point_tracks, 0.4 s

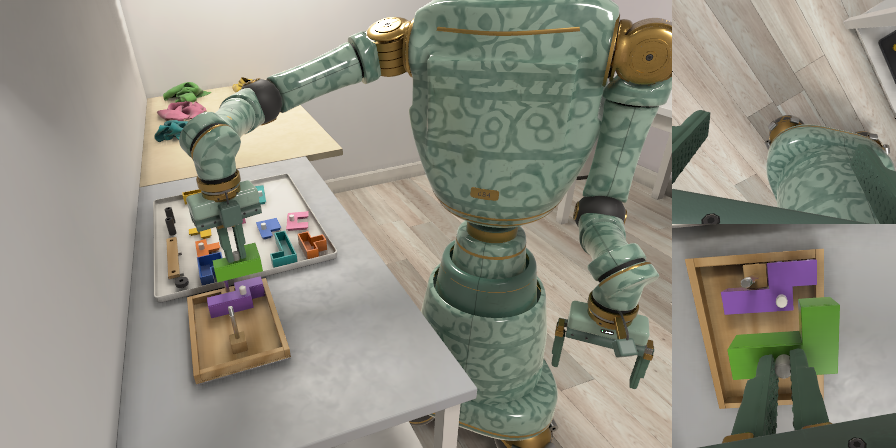R -180 51 848, 8 86 51, 89 -29 36, 11. L 447 251 824, 7 86 51, -89 -18 42, 110. Base. Camera 1373, -7 -86 -51
0: (220.7, 191.6, 0.787)
1: (225.5, 254.4, 0.842)
2: (242.5, 248.9, 0.853)
10: (608.3, 315.0, 0.763)
11: (552.5, 356.7, 0.851)
12: (636.5, 379.6, 0.796)
base: (0.000, 0.000, 0.000)

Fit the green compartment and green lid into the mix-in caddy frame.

0: (227.0, 217.4, 0.812)
1: (234.1, 275.8, 0.869)
2: (244.8, 272.1, 0.877)
10: (608.2, 314.8, 0.763)
11: (552.4, 356.6, 0.852)
12: (636.5, 379.5, 0.796)
